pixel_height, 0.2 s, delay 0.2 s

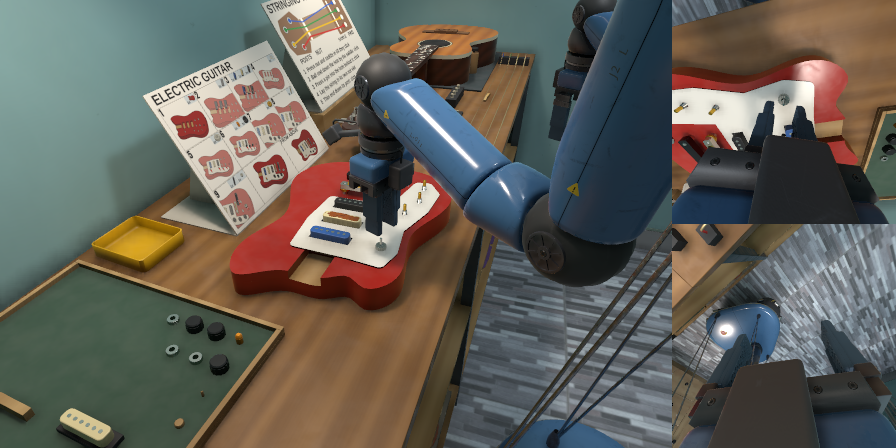R 474 410 960, 0 100 0, 74 0 67, 94. L 54 424 644, 0 100 0, -71 0 -70, 27. Base. Camera 529, -2 55 83, 100 4 0

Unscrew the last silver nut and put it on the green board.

R568126118 L380226093501500500500 B500500500
